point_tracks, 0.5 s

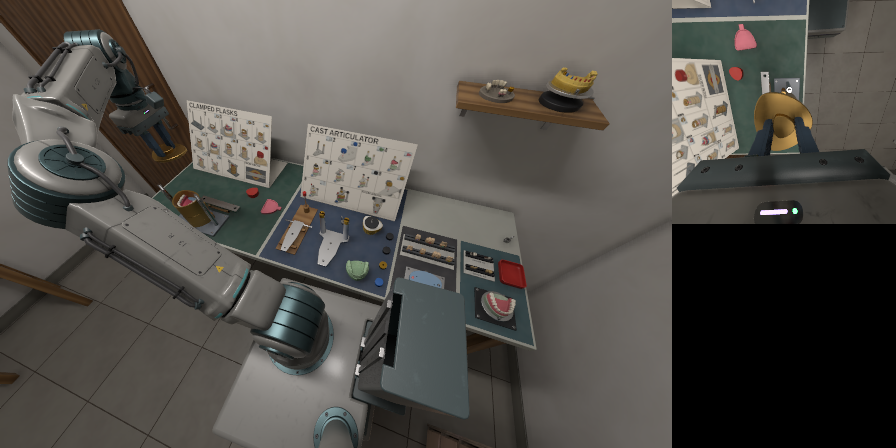R -487 -216 637, 0 60 80, -26 77 -58, 31. Base. Head -74 54. Camera 733, 0 -59 -80
0: (133.0, 103.9, 0.541)
1: (169.7, 142.1, 0.651)
2: (157.2, 152.4, 0.622)
base: (0.000, 0.000, 0.000)
head: (-1.284, 0.934)

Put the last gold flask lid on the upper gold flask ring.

0: (136.4, 136.6, 0.617)
1: (165.3, 169.0, 0.719)
2: (160.6, 172.9, 0.708)
